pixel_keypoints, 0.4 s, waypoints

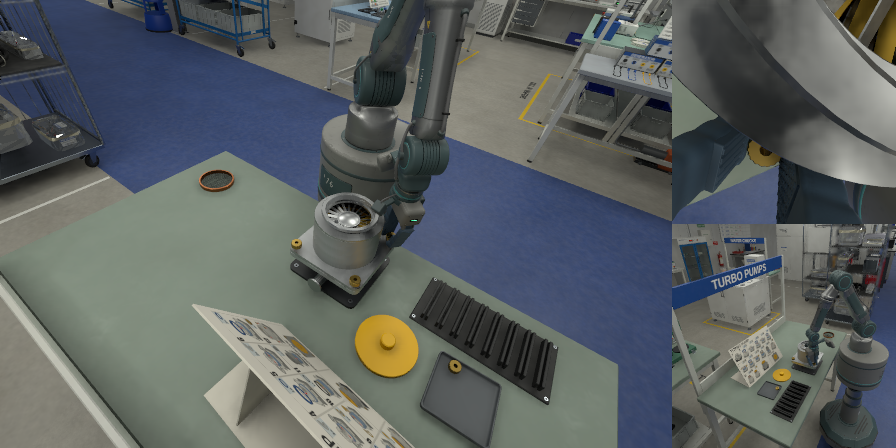R 135 22 788, -13 61 78, -24 -78 57, 24. Base. Camera 647, 10 -72 -69

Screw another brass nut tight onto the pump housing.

R565463501555524498548496507 B500500500
